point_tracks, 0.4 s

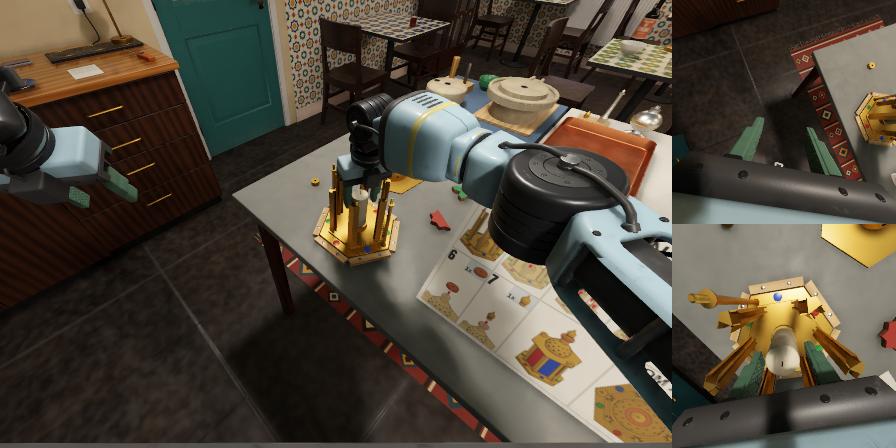R 58 -59 660, -3 62 78, 94 -24 23, 56. L -334 -41 405, -8 31 95, 98 -15 13, 55. Base. Head 0 47. Camera 555, 0 -68 -73
0: (365.4, 157.3, 0.566)
1: (344.5, 201.7, 0.652)
2: (374.1, 194.7, 0.669)
10: (22.3, 147.8, 0.291)
11: (131.6, 191.3, 0.410)
12: (75.2, 198.2, 0.400)
base: (0.000, 0.000, 0.000)
head: (-0.001, 0.822)

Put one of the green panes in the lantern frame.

0: (367.7, 131.9, 0.525)
1: (345.1, 182.9, 0.610)
2: (376.7, 175.9, 0.627)
10: (-11.2, 111.3, 0.263)
11: (116.4, 169.3, 0.382)
12: (55.4, 176.1, 0.372)
